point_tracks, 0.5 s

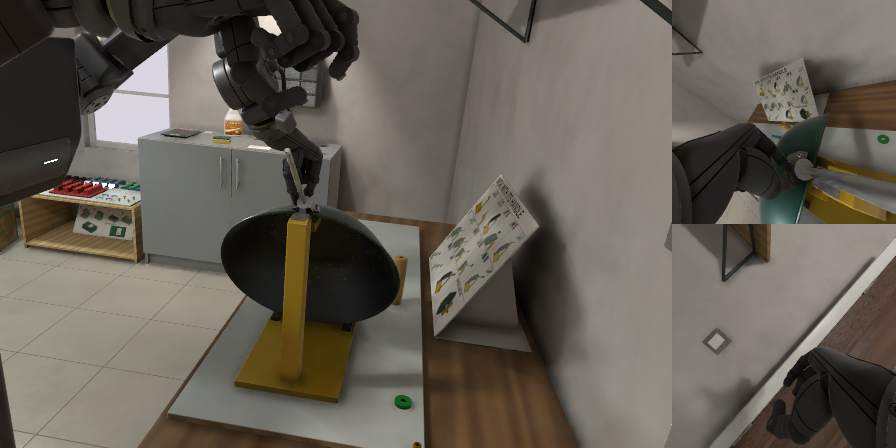R -8 -89 344, 57 80 18, 81 -50 -30, 10, tips 14 23 90, 14 56 92, 5 36 62, -9 34 55, -18 33 50. L -55 -42 774, -8 94 33, -70 18 -69, 0, tips 13 -31 104, 14 -46 105, 6 -37 61, -8 -34 54, -18 -33 49. Base. Camera 538, 8 -94 -33
0: (216.3, -64.9, 0.322)
1: (305.4, 105.7, 0.348)
2: (340.4, 80.3, 0.339)
3: (0.014, 0.023, 0.090)
4: (0.014, 0.056, 0.092)
5: (0.005, 0.036, 0.062)
6: (-0.009, 0.034, 0.055)
7: (-0.018, 0.033, 0.050)
10: (304.0, 118.1, 0.734)
11: (294.6, 197.2, 0.767)
12: (304.3, 195.3, 0.781)
13: (0.013, -0.031, 0.104)
14: (0.014, -0.046, 0.105)
15: (0.006, -0.037, 0.061)
16: (-0.008, -0.034, 0.054)
17: (-0.018, -0.033, 0.049)
base: (0.000, 0.000, 0.000)

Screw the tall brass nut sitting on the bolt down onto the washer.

0: (216.0, -65.1, 0.322)
1: (305.1, 105.6, 0.348)
2: (340.1, 80.2, 0.339)
5: (0.005, 0.036, 0.061)
7: (-0.018, 0.033, 0.049)
10: (303.9, 118.6, 0.734)
11: (293.4, 197.1, 0.769)
12: (305.3, 196.4, 0.778)
13: (0.013, -0.035, 0.103)
14: (0.015, -0.043, 0.104)
15: (0.006, -0.037, 0.055)
16: (-0.008, -0.035, 0.050)
17: (-0.017, -0.033, 0.045)
